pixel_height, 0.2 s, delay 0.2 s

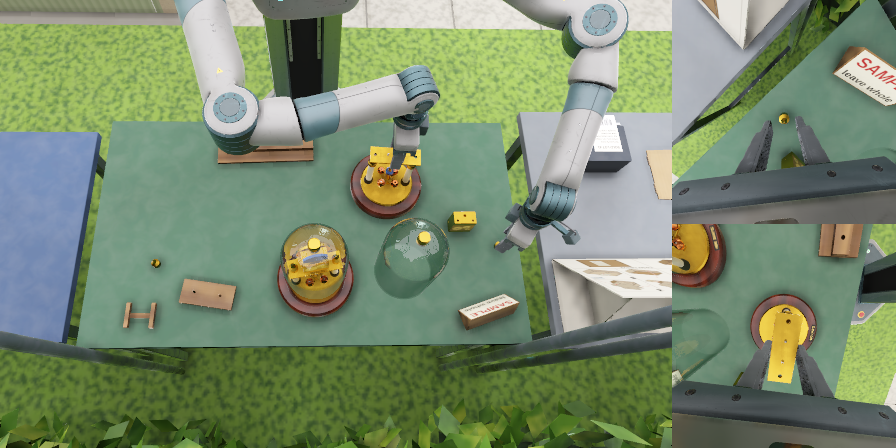R 172 1010 535, 0 100 0, 6 0 100, 42. L 458 1132 366, 0 100 0, -55 0 -84, 39. Base. Camera 1189, 3 94 34, 100 -3 0

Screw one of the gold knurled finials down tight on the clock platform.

R395154178500500500490 L505239057 B500500500
